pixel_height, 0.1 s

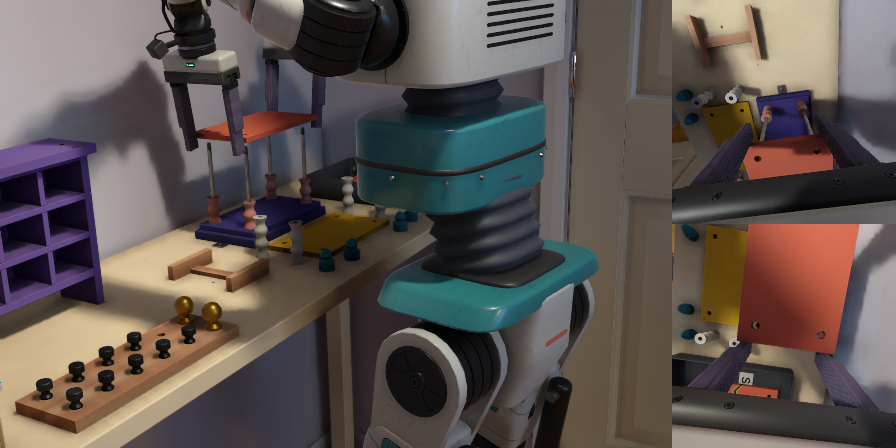R -95 324 1771, -7 99 -13, -85 1 52, 94. L -226 325 1559, 8 99 13, -85 0 52, 94. Base. Camera 510, -1 29 96, 100 4 0

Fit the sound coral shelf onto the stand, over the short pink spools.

R292123180500500501499 L216147180501500499500 B500500500
